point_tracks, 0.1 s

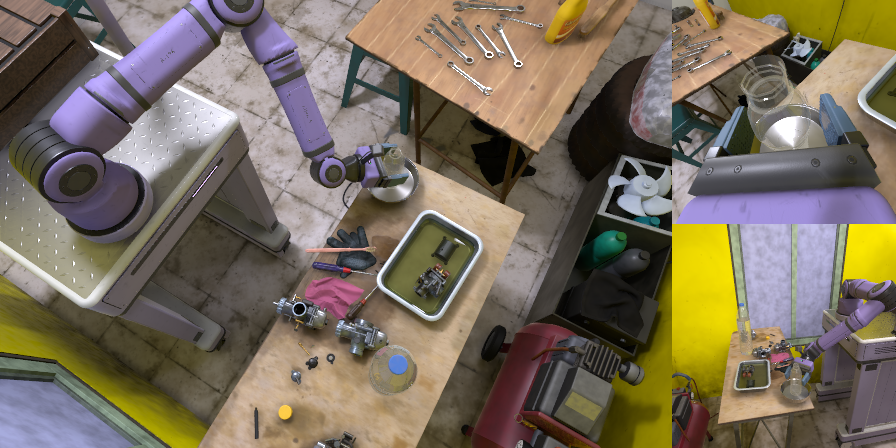R 156 -155 1128, 93 -14 34, 27 89 -38, 80. Camera 1099, -5 -38 -92
0: (352.6, 167.4, 1.088)
1: (389.1, 147.3, 1.147)
2: (401.4, 179.6, 1.109)

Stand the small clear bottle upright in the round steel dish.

0: (346.0, 167.4, 1.079)
1: (383.2, 147.1, 1.138)
2: (395.4, 179.6, 1.100)
